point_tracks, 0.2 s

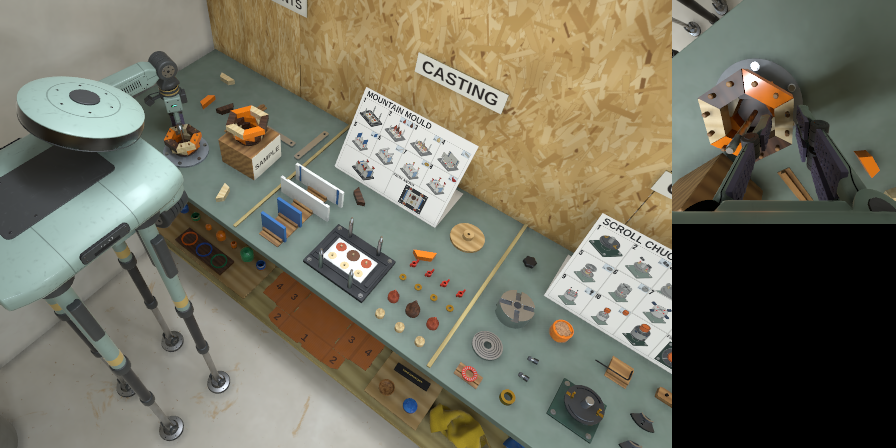R -551 -347 1748, -5 59 81, -36 -76 53, 31. Base. Camera 1318, 5 -59 -81
0: (170.6, 96.8, 1.651)
1: (179.3, 128.8, 1.734)
2: (176.5, 119.2, 1.761)
base: (0.000, 0.000, 0.000)

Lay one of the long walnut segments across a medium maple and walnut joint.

0: (167.8, 86.5, 1.617)
1: (176.8, 119.6, 1.700)
2: (174.0, 110.0, 1.727)
